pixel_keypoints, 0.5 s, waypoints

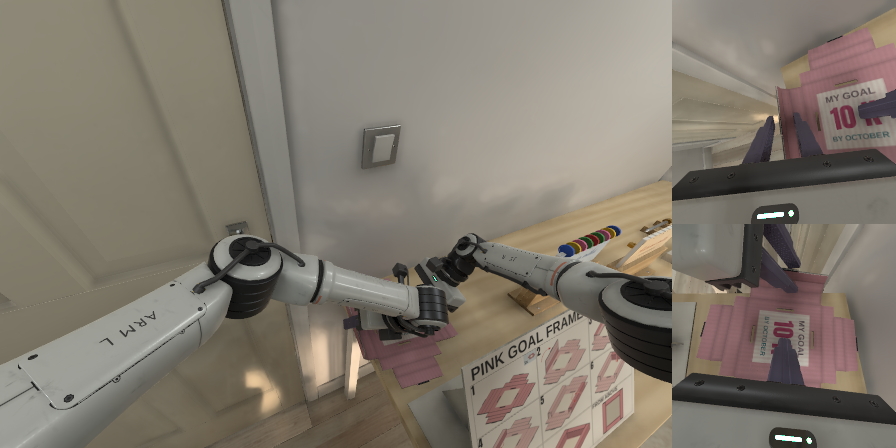R 179 251 653, -52 74 42, -21 -59 78, 0. L 50 254 615, -41 44 80, 91 13 39, 35. Base. Camera 611, 0 -80 -60

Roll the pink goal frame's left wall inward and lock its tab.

R593600508565646506562637506 L535628454526636468506640475 B500500500
